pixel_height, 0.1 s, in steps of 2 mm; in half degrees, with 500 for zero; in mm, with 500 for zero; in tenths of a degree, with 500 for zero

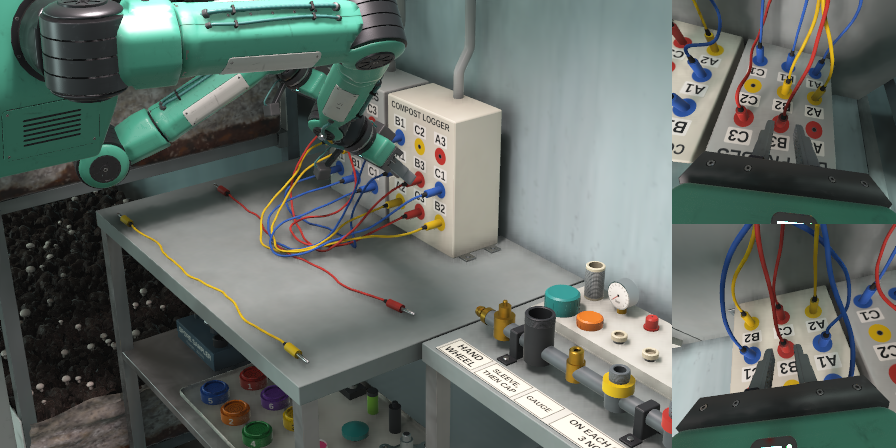R 98 790 1921, 60 71 37, -52 -1 85, 28. L -20 723 2105, 57 71 42, -59 -1 81, 28. Base. Camera 1800, -1 42 91, 100 3 0

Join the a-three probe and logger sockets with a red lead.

R394173510500515500500 L321110536500482500500 B500500500
